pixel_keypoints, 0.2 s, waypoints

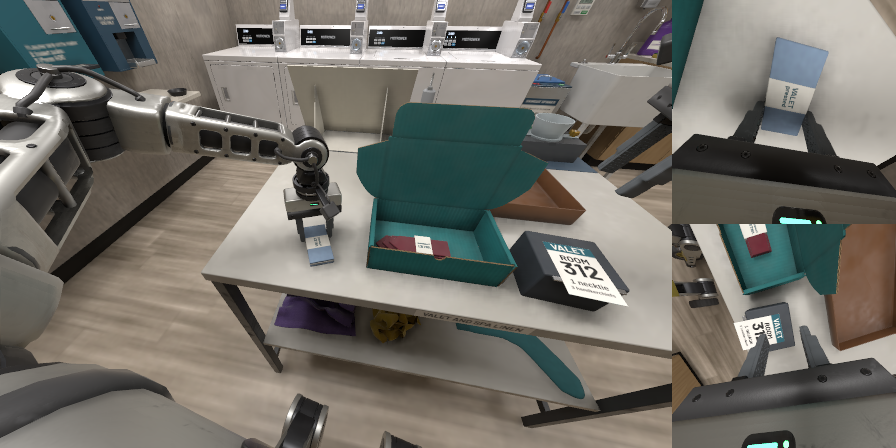R 406 -68 318, -11 58 80, 23 -77 59, 44. L -47 22 527, 0 72 69, -97 16 -17, 53. Base. Camera 396, 0 -72 -69

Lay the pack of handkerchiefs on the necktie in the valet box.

L474408398464488410493479419 B500500500
